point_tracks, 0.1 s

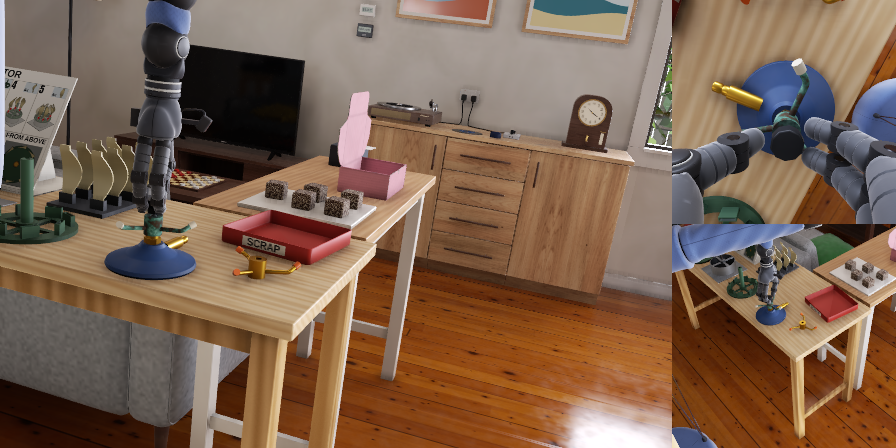R -317 -46 1188, -13 96 26, 1 27 -96, 36, tips 0 -30 176, 15 28 178, -15 29 178. Base. Camera 431, 12 -96 -26
0: (159.1, 129.4, 1.156)
1: (158.6, 193.5, 1.215)
2: (150.7, 200.8, 1.161)
3: (0.000, -0.030, 0.176)
4: (0.015, 0.028, 0.178)
5: (-0.015, 0.029, 0.178)
base: (0.000, 0.000, 0.000)

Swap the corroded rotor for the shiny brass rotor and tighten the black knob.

0: (159.2, 129.1, 1.156)
1: (163.6, 194.8, 1.209)
2: (147.0, 199.0, 1.166)
3: (0.000, -0.026, 0.176)
4: (0.015, 0.024, 0.178)
5: (-0.015, 0.021, 0.178)
